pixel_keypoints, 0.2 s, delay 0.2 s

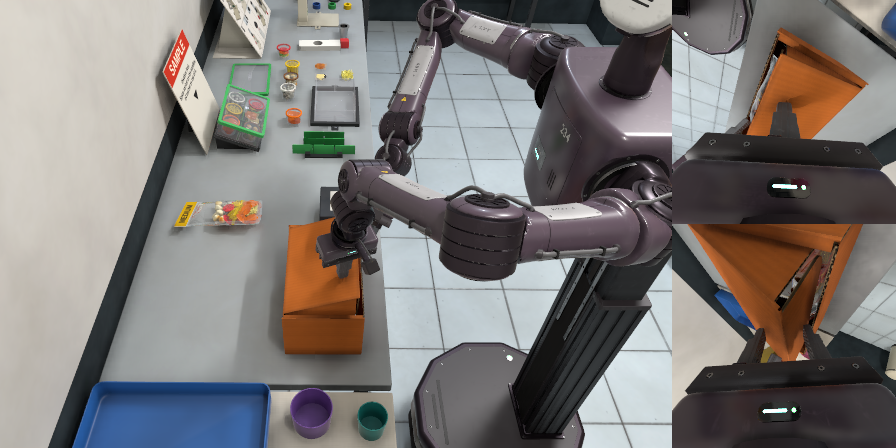R 31 47 1220, -46 89 7, 83 39 40, 54. L 14 98 1136, -7 59 80, -93 24 -27, 0. Base. Camera 1078, 2 -70 -71

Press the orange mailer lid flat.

R537460499500522500524539498 L510520499499572499511567500 B500500500
